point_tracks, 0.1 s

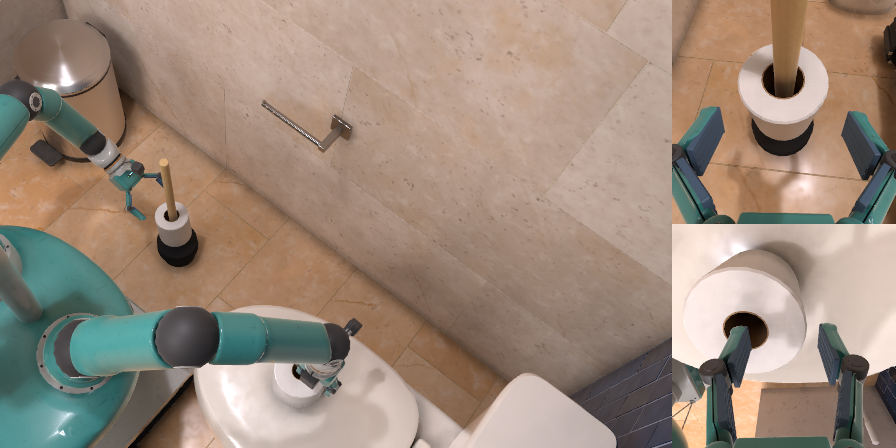R -39 308 1509, -12 43 89, 79 59 -18, 58. L -471 -51 1993, 62 68 40, -54 73 -41, 96. Camera 2061, 12 -43 -89
0: (321.7, 360.9, 1.402)
1: (300.2, 365.0, 1.516)
2: (330.8, 389.4, 1.502)
10: (122.8, 171.5, 1.945)
11: (141.9, 219.8, 1.969)
12: (169.9, 187.9, 2.017)

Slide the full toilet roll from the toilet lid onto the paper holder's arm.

0: (320.6, 363.7, 1.420)
1: (299.5, 367.5, 1.534)
2: (329.8, 391.7, 1.520)
10: (122.8, 171.6, 1.945)
11: (141.9, 219.8, 1.969)
12: (169.9, 187.9, 2.017)
